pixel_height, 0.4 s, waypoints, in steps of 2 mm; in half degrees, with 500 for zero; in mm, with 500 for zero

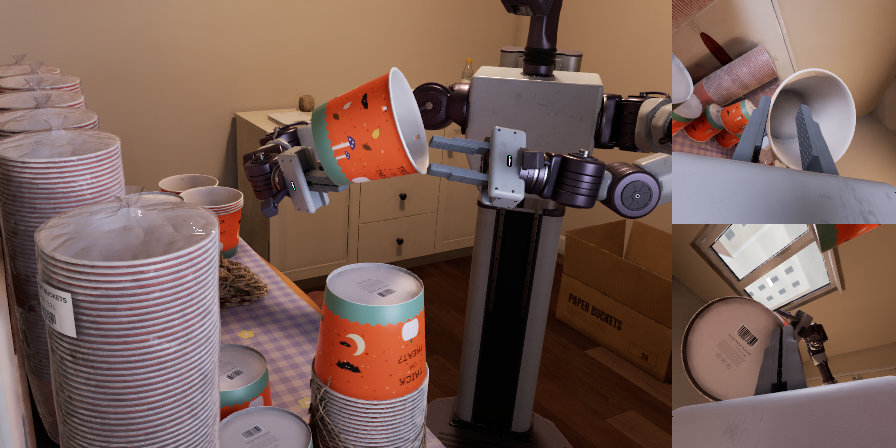R 24 325 1028, 63 -19 -75, 31 95 2, 2. L 144 250 942, -99 -15 -2, 10 -76 65, 34. Camera 1444, 1 36 93, 100 -3 0

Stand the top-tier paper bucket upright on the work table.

R344183559500500500498 L404162590
